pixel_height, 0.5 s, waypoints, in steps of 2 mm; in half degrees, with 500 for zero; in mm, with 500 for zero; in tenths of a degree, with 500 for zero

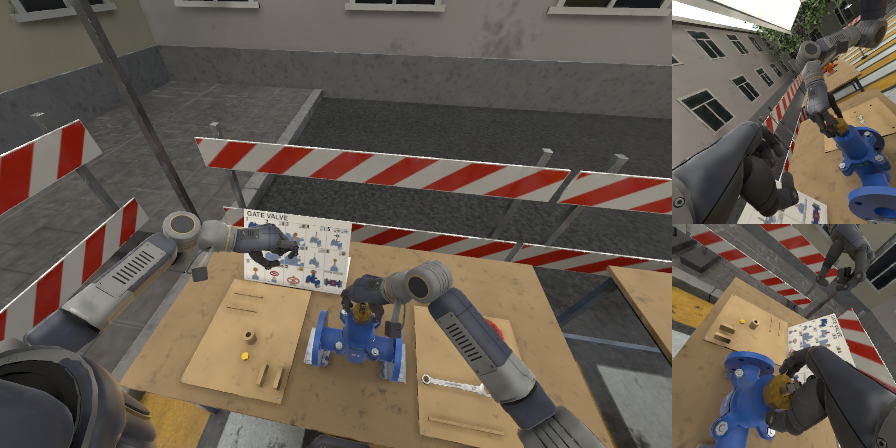R 66 620 306, 1 100 0, -88 1 47, 56, tips 16 11 125, 23 82 126, 7 83 126, -10 41 63, -22 40 58. L -124 517 391, 44 89 9, -87 45 -19, 13, tips 18 -27 107, 17 -67 107, 6 -43 74, -10 -40 66, -22 -39 59. Base. Camera 1639, 0 70 71, 100 0 0

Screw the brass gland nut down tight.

R362311510499379500499t500499500i500500500m500500500r500500502l500500501 L285260561500500500501t500500500i500500500m500500500r500500500l500500500 B500500500
